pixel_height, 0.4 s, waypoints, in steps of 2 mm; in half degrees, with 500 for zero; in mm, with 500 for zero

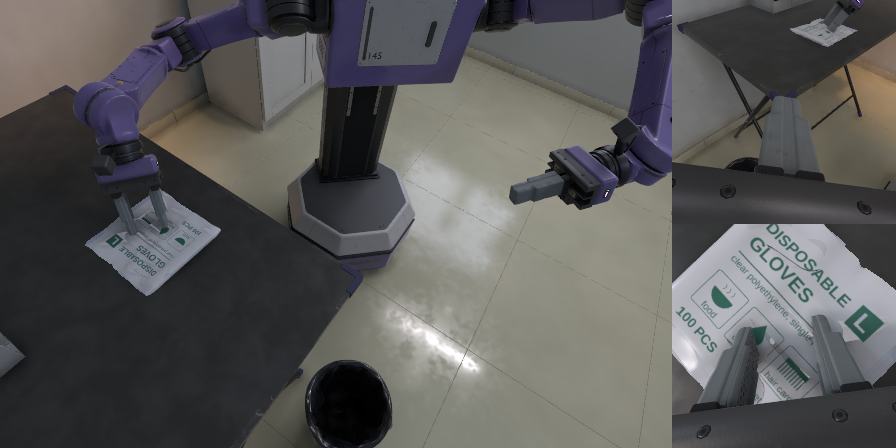R -306 601 399, 21 81 -54, -93 0 -36, 45. L 333 425 376, -94 27 -21, -17 19 97, 0. Camera 1342, 7 82 57, 100 -9 0

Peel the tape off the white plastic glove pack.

R211225369500520500501 L408195428515460493500
